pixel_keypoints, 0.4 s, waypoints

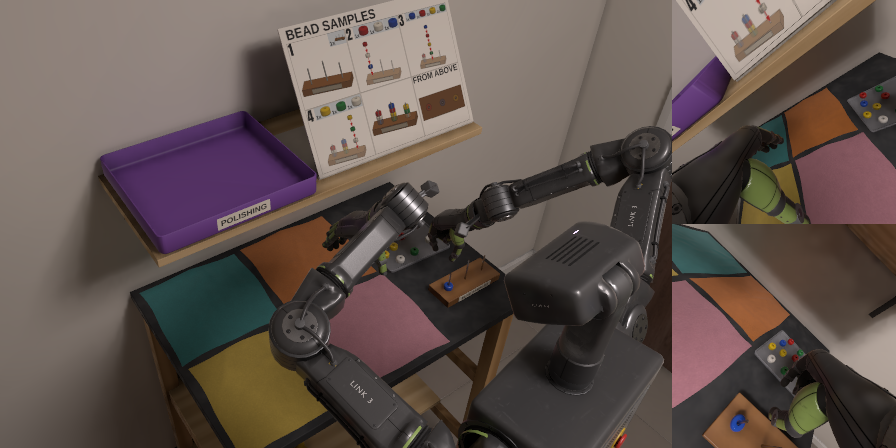R 253 64 1507, -2 77 64, -71 -46 53, 19, tips 15 23 124, 15 71 126, 7 43 74, -10 41 66, -21 39 60. L 50 62 1293, -2 76 65, 71 46 -53, 96, tips 15 12 123, 21 -106 124, 4 -106 125, -13 -107 122, -28 -104 102. Base. Camera 1119, 2 -76 -65

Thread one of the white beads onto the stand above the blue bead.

R600451583599511581589502577t500500500i500500500m500500500r500500499l501501499 L526476500545566500503524500
